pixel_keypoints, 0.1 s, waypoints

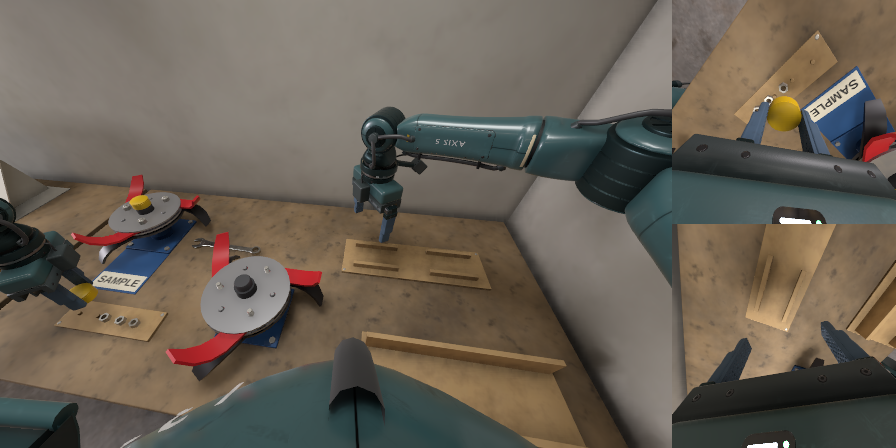R 80 -6 536, 0 73 69, 44 62 -65, 98. L -512 138 467, -1 73 69, -44 -62 65, 41. Base. Camera 528, 0 -73 -68

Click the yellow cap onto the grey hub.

R540426500 L221506409276559423269593426 B500500500
